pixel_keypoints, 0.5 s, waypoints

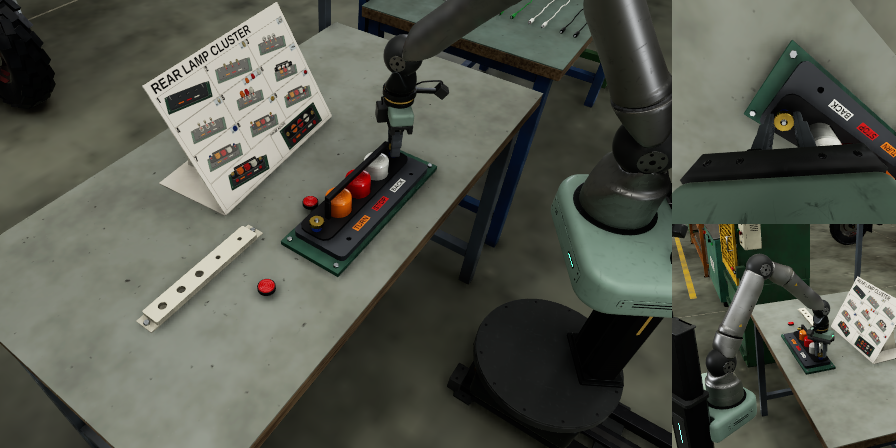R 130 -174 1201, -1 69 73, 10 72 -68, 27. Base. Camera 810, 1 -69 -73

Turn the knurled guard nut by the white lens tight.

R562303487545367483570379493 B500500500
